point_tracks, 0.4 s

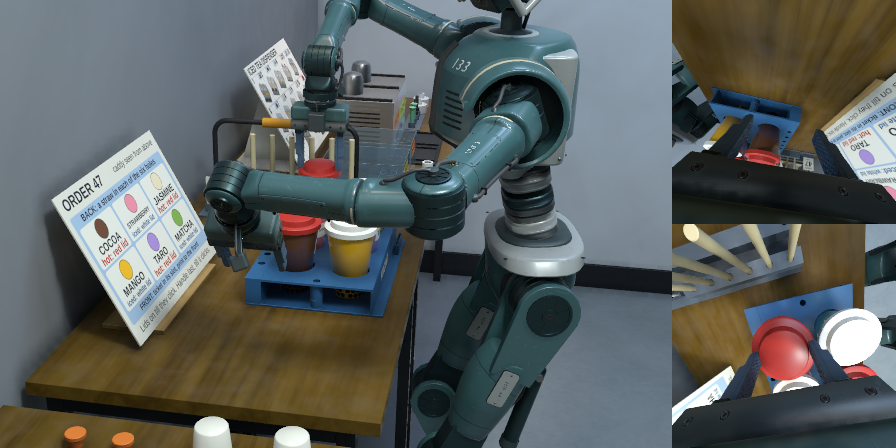R -33 -125 1854, -2 92 38, 98 8 -16, 67. L -134 60 1497, 10 55 83, -98 -8 17, 83. Base. Camera 769, 1 -93 -38
0: (319.3, 104.2, 1.808)
1: (297.9, 160.0, 1.861)
2: (339.7, 163.1, 1.847)
10: (239.5, 219.2, 1.397)
11: (223.5, 256.9, 1.505)
12: (283.7, 262.2, 1.488)
base: (0.000, 0.000, 0.000)

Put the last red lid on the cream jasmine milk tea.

0: (318.0, 115.5, 1.802)
1: (296.5, 171.3, 1.854)
2: (338.4, 174.5, 1.840)
10: (239.5, 219.3, 1.397)
11: (223.5, 257.0, 1.505)
12: (283.7, 262.3, 1.488)
